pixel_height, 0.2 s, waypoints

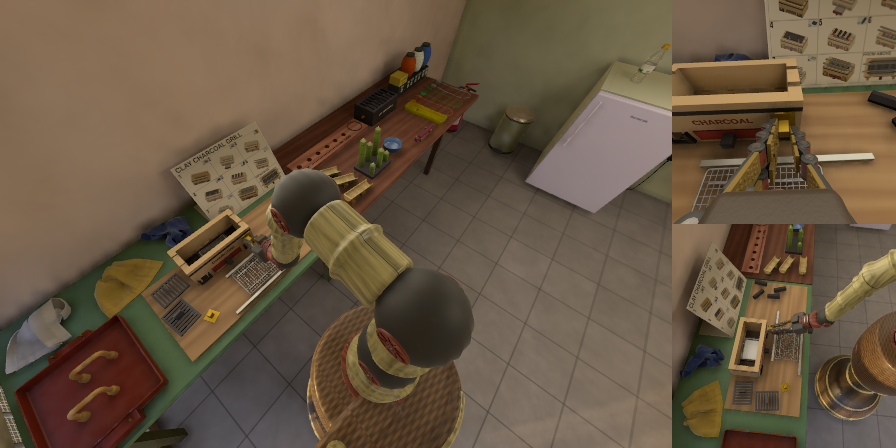R -322 865 533, -62 57 53, 65 0 76, 16. Base. Camera 951, 0 82 58, 100 0 0

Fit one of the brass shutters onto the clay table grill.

R250240083500501500491 B500500500
